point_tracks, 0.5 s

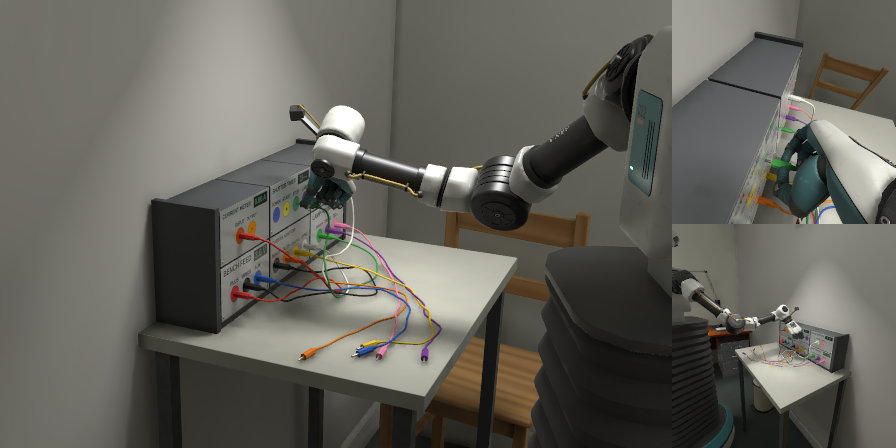R -54 -28 1674, -50 80 33, 43 -11 90, 0, tips 17 35 107, 19 56 108, 6 45 63, -10 43 56, -22 42 51. Base. Camera 621, 2 -95 -30
0: (337.9, 158.0, 1.634)
1: (305.1, 209.1, 1.665)
2: (309.8, 208.2, 1.683)
3: (0.017, 0.035, 0.107)
4: (0.019, 0.056, 0.108)
5: (0.006, 0.045, 0.063)
6: (-0.010, 0.043, 0.056)
7: (-0.022, 0.042, 0.051)
base: (0.000, 0.000, 0.000)

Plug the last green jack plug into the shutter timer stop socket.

0: (333.9, 157.3, 1.635)
1: (301.2, 208.4, 1.666)
2: (305.9, 207.5, 1.684)
3: (0.019, 0.048, 0.099)
4: (0.021, 0.043, 0.100)
6: (-0.010, 0.043, 0.055)
